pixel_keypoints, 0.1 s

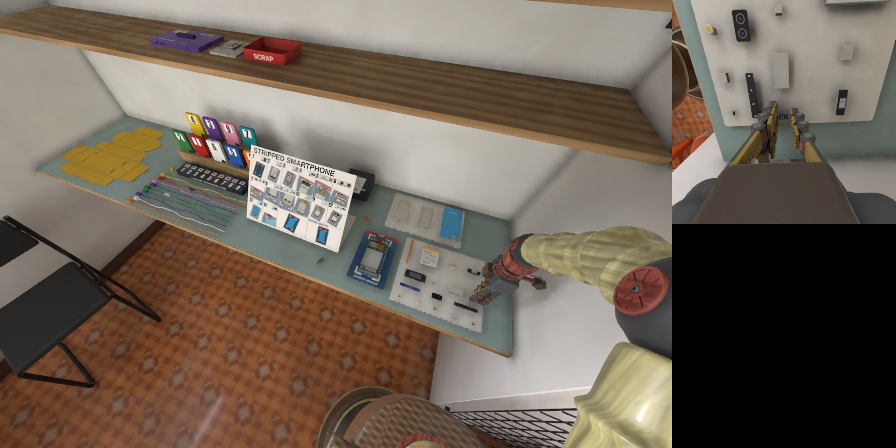R 464 230 805, 0 61 80, 38 -74 56, 19. Camera 1614, 0 -61 -79

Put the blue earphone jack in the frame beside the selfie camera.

R660581500641610503641598497
